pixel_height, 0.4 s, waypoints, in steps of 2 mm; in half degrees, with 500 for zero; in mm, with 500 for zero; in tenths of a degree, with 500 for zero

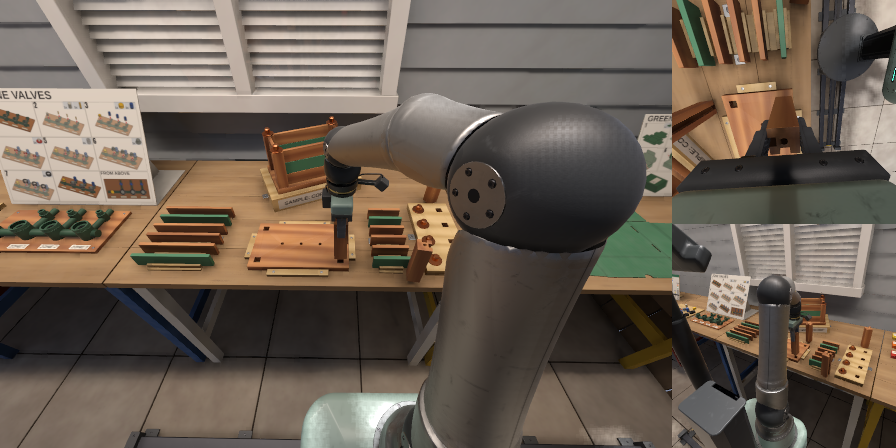R 14 462 451, 0 100 0, -2 0 -100, 36. Base. Camera 1446, 0 71 71, 100 0 0

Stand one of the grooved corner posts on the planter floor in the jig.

R340228489500500500490
